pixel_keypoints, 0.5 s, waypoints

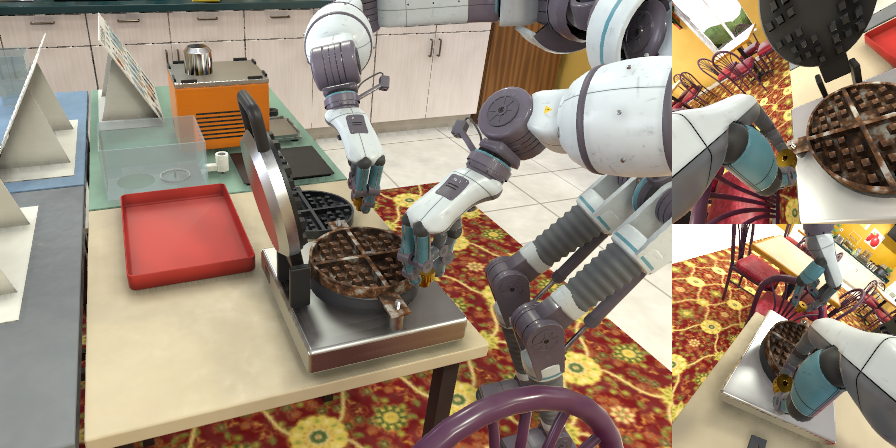R 48 -47 1081, -3 86 51, 30 49 -82, 12, tips 20 34 153, 23 78 155, 9 55 79. L 139 72 875, -4 87 49, 81 -26 53, 12, tips 22 -35 153, 23 -80 154, 9 -56 78. Camera 640, 4 -87 -50

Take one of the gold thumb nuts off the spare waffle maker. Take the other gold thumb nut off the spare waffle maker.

R547375513542459508542466516t502512497i502486496m500500500 L619465519614565512603567525t501488497i502512497m500500500
